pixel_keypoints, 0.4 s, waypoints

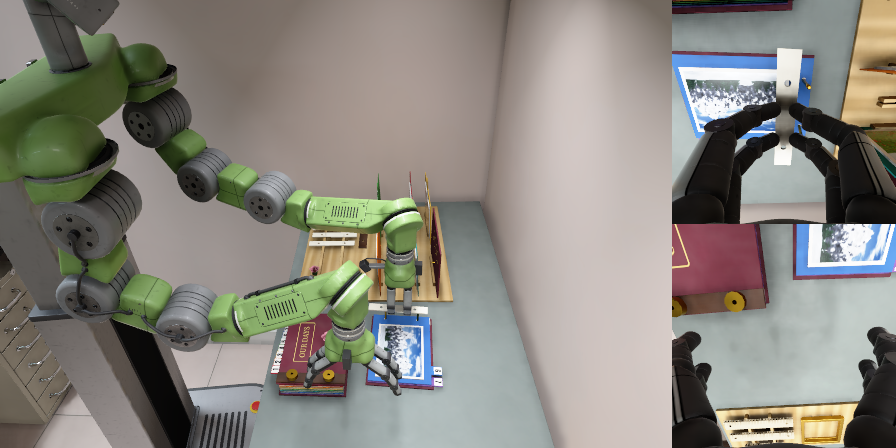R 34 313 942, 7 81 58, 99 3 -15, 126, tips 18 -88 137, 18 88 138, -18 88 138, -18 -88 138. L 151 194 1125, 7 81 58, 13 -58 80, 7, tips 18 12 145, 18 -11 145, -18 -12 145, -18 14 146. Base. Camera 904, -7 -82 -57

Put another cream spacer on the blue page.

R513672500t500499500i500500500m500501499r500499500 L567557523566609519566617524t500497499i500506498m500505498r500492497 B500500500
